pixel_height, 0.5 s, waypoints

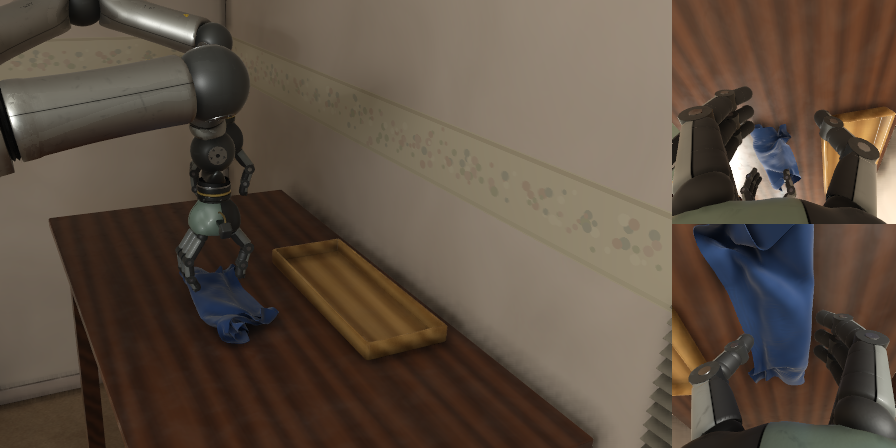R -199 585 1212, 0 100 -2, -90 0 -43, 71, tips 0 -45 145, 23 44 147, 0 44 147, -23 44 147. L -226 510 1473, -1 100 0, 99 1 17, 71, tips 0 46 145, 23 -44 147, 0 -43 147, -23 -44 147. Base. Camera 649, 1 37 93, 100 -4 0

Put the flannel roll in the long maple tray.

R211296016502502500501t500499500i500500500m500500500r500500501 L221188138500500500501t500500500i500500500m500500500r500500500 B500500500
